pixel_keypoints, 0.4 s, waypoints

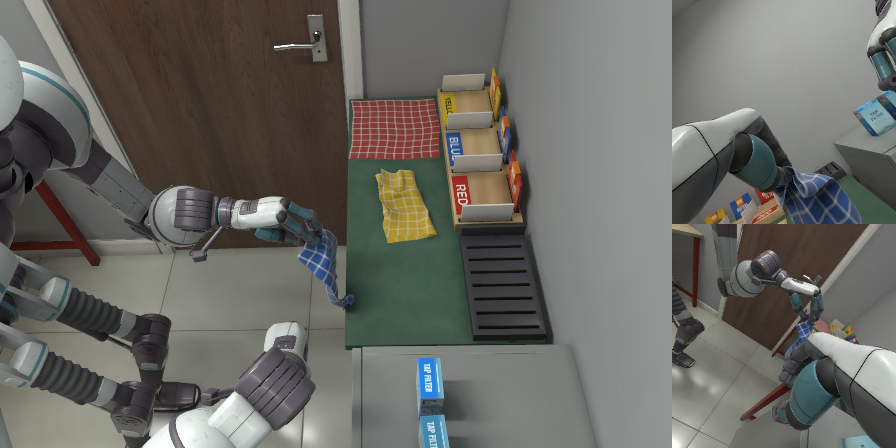R -79 264 996, 9 62 78, 4 -78 62, 36, tips 21 30 153, 30 86 154, 6 86 155. L -48 31 1164, 82 43 38, -56 46 69, 0, tips 17 -45 154, 26 -61 154, 6 -60 154. Base. Camera 1125, -8 -62 -78

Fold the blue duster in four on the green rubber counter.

R444675500453746499456697502t500500500i500500500 L431509537475548538480543539t507471489i503516493m501507496 B500500500
